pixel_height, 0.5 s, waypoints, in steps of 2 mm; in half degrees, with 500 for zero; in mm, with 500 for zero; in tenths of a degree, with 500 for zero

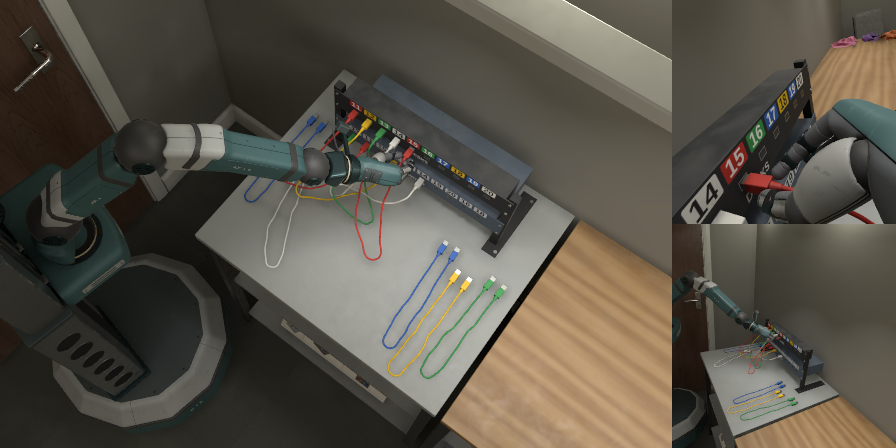R 132 1471 771, 51 58 63, 80 -5 -60, 5, tips 16 33 123, 16 62 125, 7 45 62. Base. Camera 2480, -1 92 38, 100 1 0

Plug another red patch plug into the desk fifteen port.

R401160504500501501501t500498501i500500500m500497507 B500500500
